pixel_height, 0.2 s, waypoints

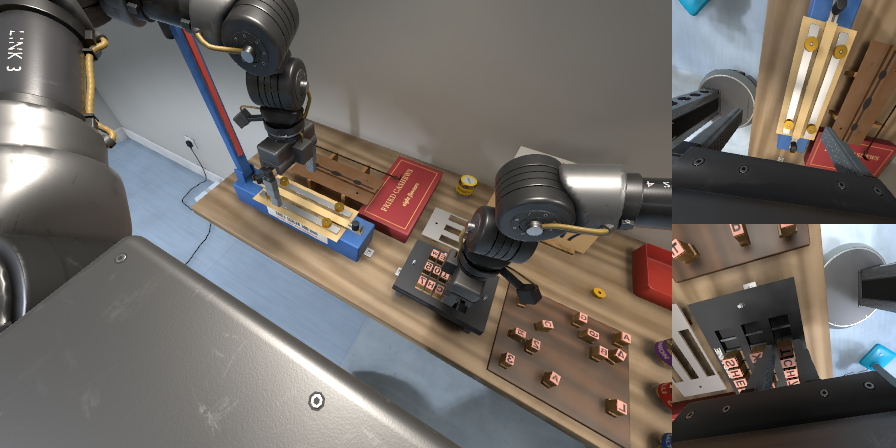R 238 534 228, 0 100 0, -53 0 -85, 27. L -88 412 422, 0 100 0, 53 0 85, 110. Base. Camera 621, 0 80 60, 100 0 0

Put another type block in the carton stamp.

R469292100500500500500 L294181209 B500500500
